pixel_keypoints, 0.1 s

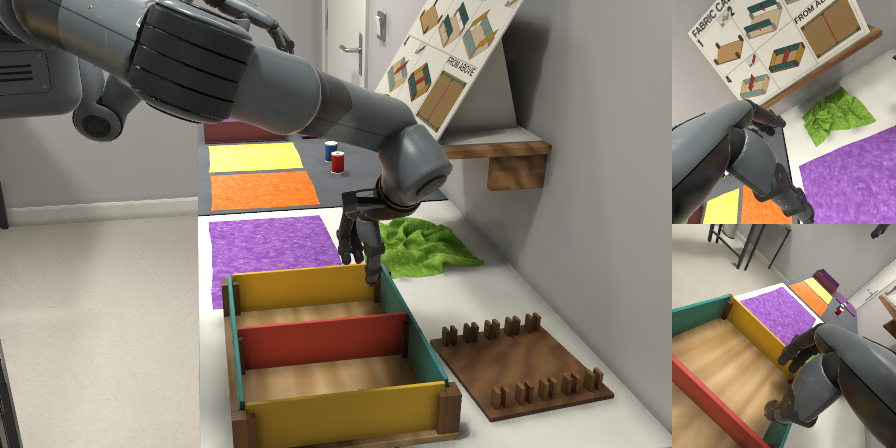R 37 60 1036, -4 91 42, -37 -41 83, 50, tips 17 14 123, 27 80 125, 6 80 124, -16 80 121. L -144 -290 1299, 0 92 39, -93 14 -33, 96, tips 17 13 122, 29 -106 123, 6 -107 125, -18 -107 121. Base. Camera 1416, 0 -92 -38

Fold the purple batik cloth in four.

R530446503534574505516544501t500500500i500500500m500500500r500500500 L420166503393270502453264502 B515500531
